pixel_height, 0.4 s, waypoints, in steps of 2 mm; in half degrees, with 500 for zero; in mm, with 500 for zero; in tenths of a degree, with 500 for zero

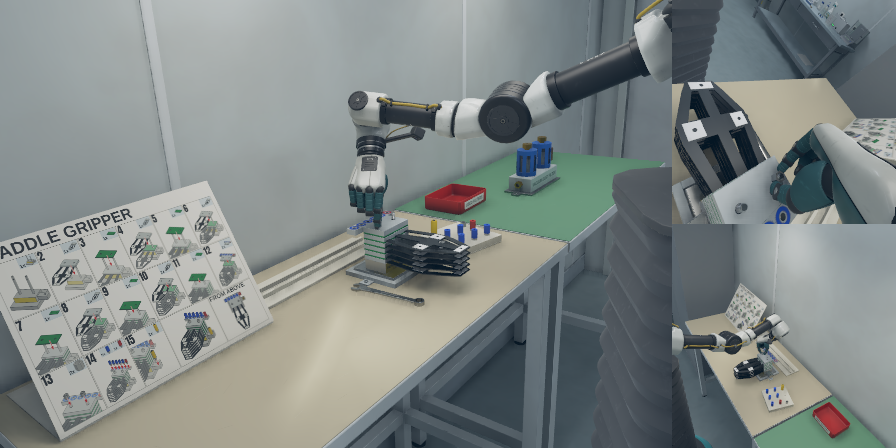R 61 415 1203, 0 100 0, -17 0 -98, 4, tips 15 33 125, 16 61 126, 6 44 74, -10 41 66, -22 39 59. Base. Camera 1394, -2 33 94, 100 7 0

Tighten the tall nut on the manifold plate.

R377220489500520500496t501510498i501490498m500500499r500500499l501500499 B500500500
